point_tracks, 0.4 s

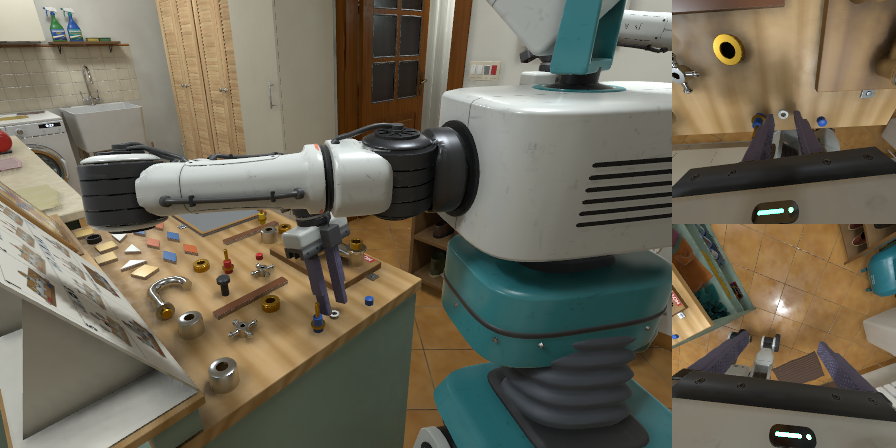R 460 -168 861, 2 91 42, 98 -10 16, 128. L -6 152 737, 20 94 27, 64 -34 69, 36. Base. Camera 481, -2 -91 -42
0: (549.5, 93.4, 0.811)
1: (508.2, 151.1, 0.850)
2: (566.8, 146.9, 0.873)
10: (318.7, 244.0, 0.704)
11: (341.1, 294.6, 0.756)
12: (322.4, 308.5, 0.717)
base: (0.000, 0.000, 0.000)

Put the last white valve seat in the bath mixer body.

10: (320.5, 251.5, 0.708)
11: (339.1, 304.0, 0.752)
12: (327.9, 312.7, 0.728)
